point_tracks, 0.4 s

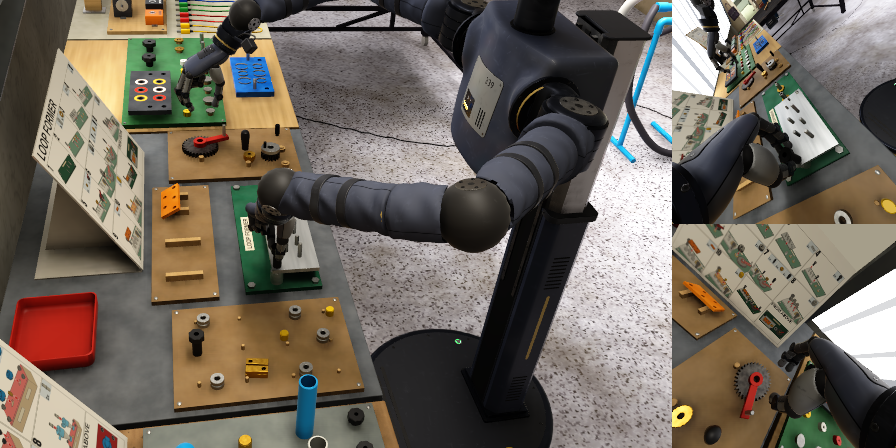R -306 -277 1617, -8 79 60, -93 16 -33, 42, tips 15 18 124, 24 75 125, 6 75 125, -10 40 66, -21 39 60. L -104 43 1272, -7 80 60, 21 60 -77, 17, tips 15 -30 124, 23 -63 125, 6 -62 125, -10 -43 56, -22 -42 51. Base. Camera 890, 8 -79 -60
0: (199.8, 53.1, 1.544)
1: (214.9, 100.9, 1.627)
2: (188.2, 103.6, 1.606)
3: (0.015, 0.018, 0.124)
4: (0.024, 0.075, 0.125)
5: (0.006, 0.075, 0.125)
6: (-0.010, 0.040, 0.066)
7: (-0.021, 0.039, 0.060)
10: (278.8, 192.0, 1.201)
11: (278.7, 253.3, 1.258)
12: (275.8, 240.5, 1.287)
13: (0.015, -0.030, 0.124)
14: (0.023, -0.063, 0.125)
15: (0.006, -0.062, 0.125)
16: (-0.010, -0.043, 0.056)
17: (-0.022, -0.042, 0.051)
base: (0.000, 0.000, 0.000)

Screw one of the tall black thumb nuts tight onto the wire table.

0: (199.9, 53.2, 1.545)
1: (214.9, 100.9, 1.628)
2: (188.4, 103.6, 1.607)
5: (0.006, 0.076, 0.125)
6: (-0.010, 0.041, 0.065)
10: (279.3, 192.0, 1.201)
11: (273.2, 249.4, 1.266)
12: (281.3, 243.9, 1.281)
13: (0.017, -0.056, 0.114)
14: (0.022, -0.051, 0.121)
15: (0.006, -0.050, 0.120)
17: (-0.021, -0.042, 0.051)
